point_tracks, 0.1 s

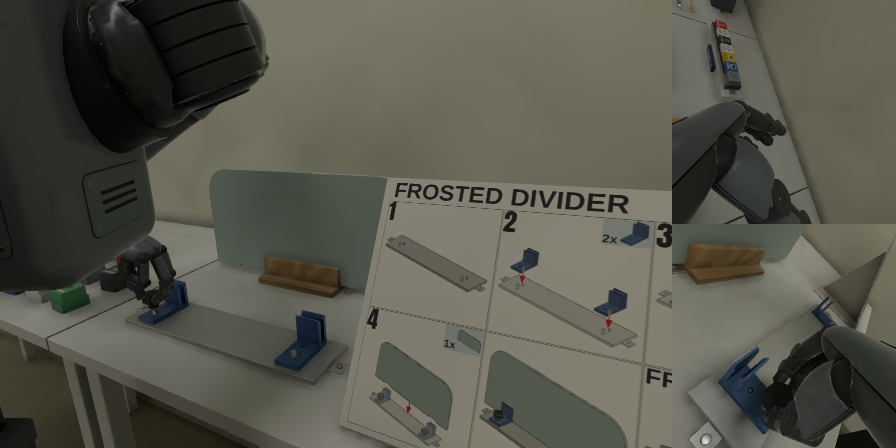R -322 119 749, 7 96 29, 97 1 -25, 24, tips 17 26 123, 25 68 125, 6 66 124, -14 43 56. L -445 -234 849, 79 19 58, 61 -23 -76, 96, tips 17 13 122, 29 -106 123, 6 -107 125, -18 -107 121. Base. Camera 363, -5 -96 -28
0: (135.9, 225.6, 0.715)
1: (138.7, 290.9, 0.755)
2: (160.5, 292.1, 0.744)
3: (0.017, 0.026, 0.123)
4: (0.025, 0.068, 0.125)
5: (0.006, 0.066, 0.124)
6: (-0.014, 0.043, 0.056)
10: (36.2, 81.3, 0.779)
11: (115.7, 90.6, 0.806)
12: (102.9, 116.6, 0.893)
13: (0.017, 0.013, 0.122)
14: (0.029, -0.106, 0.123)
15: (0.006, -0.107, 0.125)
16: (-0.018, -0.107, 0.121)
base: (0.000, 0.000, 0.000)

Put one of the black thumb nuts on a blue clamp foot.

0: (136.5, 229.3, 0.717)
1: (142.9, 294.4, 0.755)
2: (157.3, 295.2, 0.748)
3: (0.023, 0.064, 0.106)
4: (0.023, 0.046, 0.117)
5: (0.006, 0.047, 0.116)
6: (-0.013, 0.043, 0.056)
